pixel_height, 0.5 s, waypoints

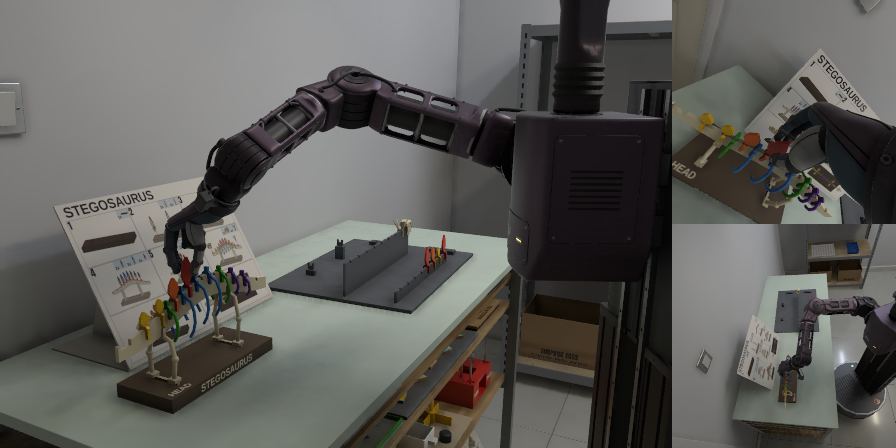R -233 288 965, -4 100 3, -88 -5 48, 15, tips 12 25 105, 20 53 106, 5 53 106, -8 34 55, -18 33 50. Base. Camera 474, 0 22 98, 100 0 0

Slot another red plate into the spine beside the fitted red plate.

R197222245499500499499t500500500i500500500m500500500r500500500l500500499 B500499500
